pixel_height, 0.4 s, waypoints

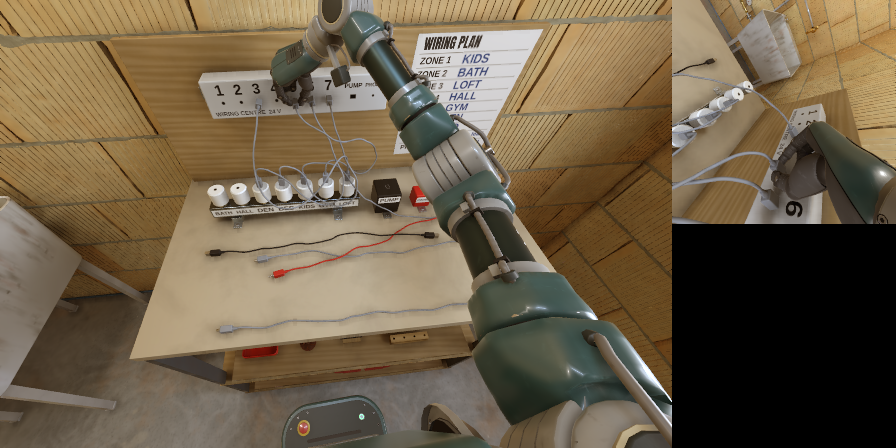R -99 296 595, -7 89 45, -99 0 -14, 3, tips 17 33 124, 16 57 125, 6 45 64, -10 43 57, -21 42 52. Base. Head -9 52. Camera 584, 0 79 61, 100 0 0

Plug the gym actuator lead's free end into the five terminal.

R294098286500500500497t501526490i505476489m500500500r500500500l500500500 B500500500 E500500
